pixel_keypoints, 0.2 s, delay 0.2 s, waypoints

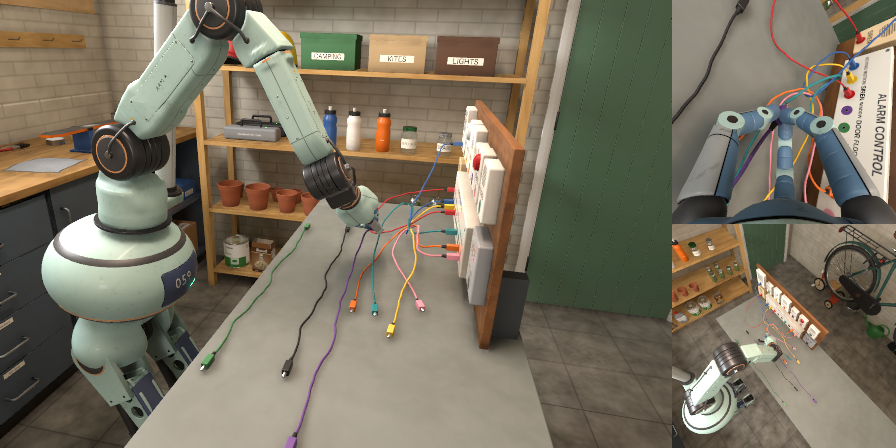R 88 -2 1061, 42 35 84, 90 -25 -34, 3, tips 0 -14 146, 2 1 146, -10 8 147. Base. Camera 477, 3 -93 -36

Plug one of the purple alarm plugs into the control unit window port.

R517454525540487512546485512t500507497i493497496m508494496 B500500500
